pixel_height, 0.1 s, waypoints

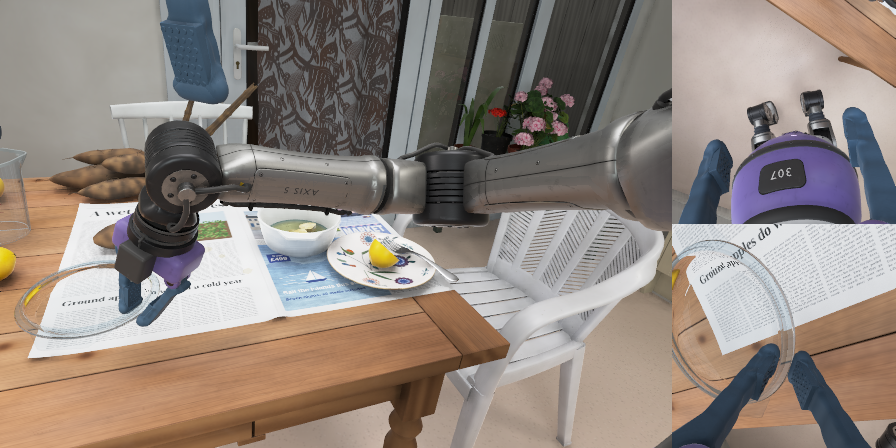R -209 339 422, -35 93 13, 87 38 -32, 11. L -92 37 185, 0 100 0, 41 0 91, 100. Camera 414, 4 44 90, 100 -9 0

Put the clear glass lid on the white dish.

R144297083500500501490 L107089377
